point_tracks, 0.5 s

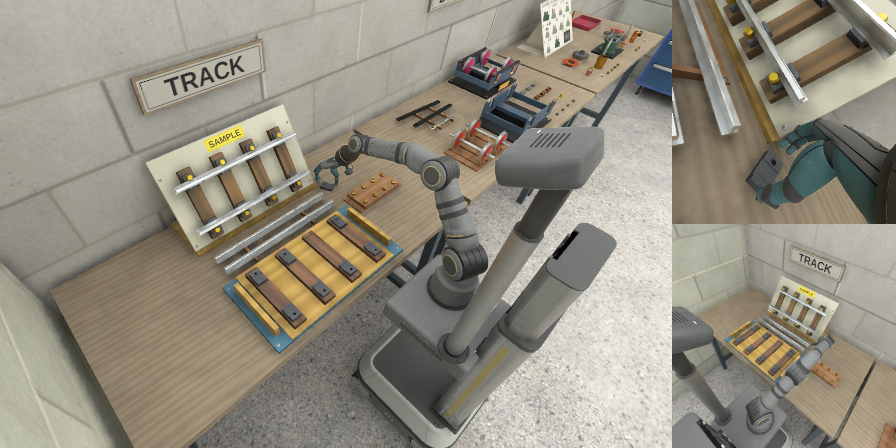R -34 -162 1408, -5 67 74, -94 -28 18, 56, tips 12 5 105, 18 74 105, 3 74 105. Base. Camera 969, 4 -67 -74
0: (327.2, 154.1, 1.319)
1: (335.6, 182.5, 1.401)
2: (316.5, 177.3, 1.415)
3: (0.012, 0.005, 0.105)
4: (0.018, 0.074, 0.105)
5: (0.003, 0.074, 0.105)
base: (0.000, 0.000, 0.000)

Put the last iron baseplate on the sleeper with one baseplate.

0: (327.2, 159.3, 1.335)
1: (335.2, 187.0, 1.417)
2: (316.4, 181.7, 1.431)
